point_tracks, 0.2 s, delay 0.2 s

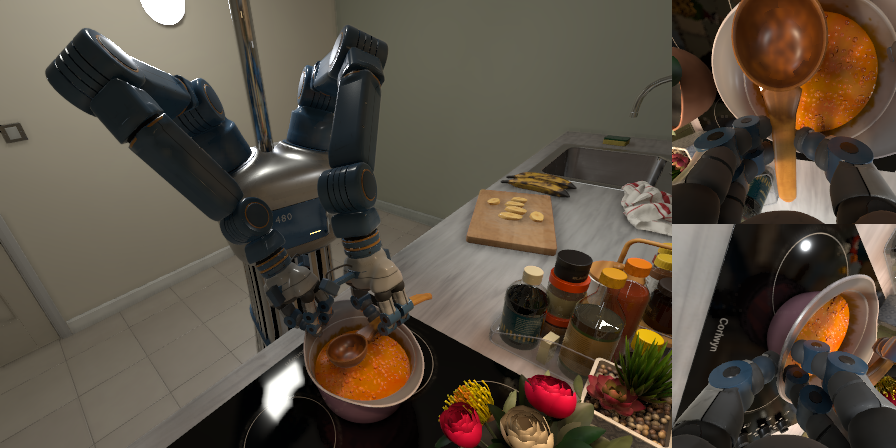R -44 179 625, 51 84 15, 77 -38 -51, 2, tips 0 -12 116, 15 15 117, -15 9 120. L 74 151 563, 26 94 24, -59 -4 80, 17, tips 0 20 115, 15 -19 117, -15 -20 117. Camera 547, -8 -88 -47
0: (275.9, 266.7, 0.607)
1: (306.8, 321.9, 0.631)
2: (315.7, 319.1, 0.619)
3: (0.000, -0.012, 0.116)
4: (0.015, 0.015, 0.117)
5: (-0.015, 0.009, 0.120)
10: (362.3, 247.5, 0.534)
11: (372.2, 311.4, 0.578)
12: (387.8, 317.0, 0.548)
13: (0.000, 0.020, 0.115)
14: (0.015, -0.019, 0.117)
15: (-0.015, -0.020, 0.117)

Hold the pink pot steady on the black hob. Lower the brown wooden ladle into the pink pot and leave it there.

0: (275.8, 267.1, 0.607)
1: (306.7, 322.2, 0.631)
2: (314.7, 319.7, 0.621)
3: (0.000, -0.003, 0.110)
4: (0.017, 0.011, 0.115)
5: (-0.015, 0.001, 0.116)
10: (359.8, 269.2, 0.536)
11: (375.3, 325.9, 0.587)
12: (384.9, 330.3, 0.570)
13: (0.000, 0.012, 0.111)
14: (0.015, -0.013, 0.114)
15: (-0.015, -0.012, 0.114)
